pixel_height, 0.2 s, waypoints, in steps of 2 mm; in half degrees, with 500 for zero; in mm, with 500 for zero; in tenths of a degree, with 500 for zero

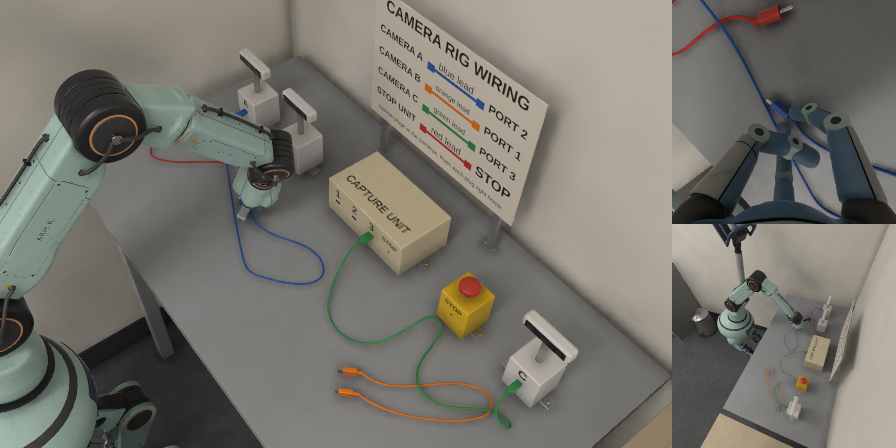R -183 1132 983, -29 89 34, 59 45 -67, 23, tips 0 29 102, 13 8 146, -13 7 147. Base. Camera 2010, 0 77 63, 100 0 0

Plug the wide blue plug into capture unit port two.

R247204435500500500501t500500500i500500500m500500500 B500500500
